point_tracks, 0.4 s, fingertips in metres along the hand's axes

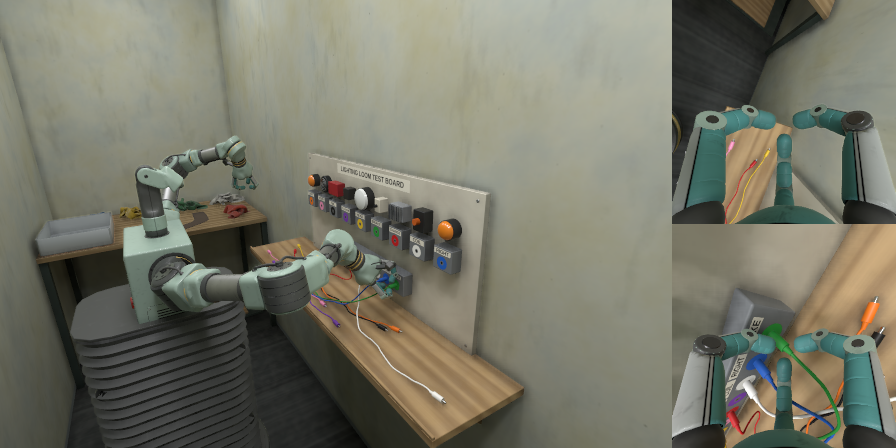R 162 190 1134, 67 54 51, -60 80 -5, 23, tips 0 -19 132, 18 11 133, -16 10 133. L -400 -169 1702, 4 59 81, -1 -81 59, 22, tips 0 19 133, 16 -10 133, -17 -9 133. Base. Camera 640, -4 -95 -31
0: (363.3, 266.7, 1.073)
1: (392.6, 280.0, 1.135)
2: (384.1, 291.5, 1.133)
3 thumb: (0.000, -0.019, 0.132)
4 index: (0.018, 0.011, 0.133)
5 middle: (-0.016, 0.010, 0.133)
10: (240.4, 167.1, 1.605)
11: (247.5, 182.3, 1.714)
12: (246.3, 189.3, 1.689)
13 thumb: (0.000, 0.019, 0.133)
14 index: (0.016, -0.010, 0.133)
15 middle: (-0.017, -0.009, 0.133)
base: (0.000, 0.000, 0.000)

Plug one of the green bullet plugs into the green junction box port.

0: (360.9, 265.6, 1.069)
1: (390.4, 279.2, 1.131)
2: (382.0, 290.5, 1.129)
3 thumb: (0.000, -0.020, 0.133)
4 index: (0.017, 0.010, 0.133)
5 middle: (-0.017, 0.010, 0.133)
10: (240.4, 167.0, 1.605)
11: (247.5, 182.3, 1.714)
12: (246.3, 189.2, 1.690)
15 middle: (-0.017, -0.010, 0.133)
